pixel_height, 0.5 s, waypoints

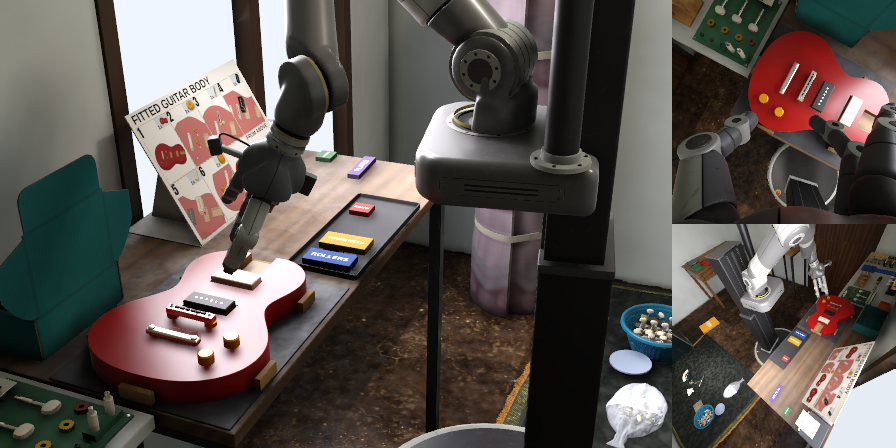R -170 632 1206, -46 89 -1, -1 0 100, 70, tips 0 -48 176, 30 123 159, 0 45 178, -30 125 157. Base. Camera 855, -1 45 89, 100 3 0

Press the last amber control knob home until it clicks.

R243235233500500500501t500500500i500502498m500501500r500499500 B500500499
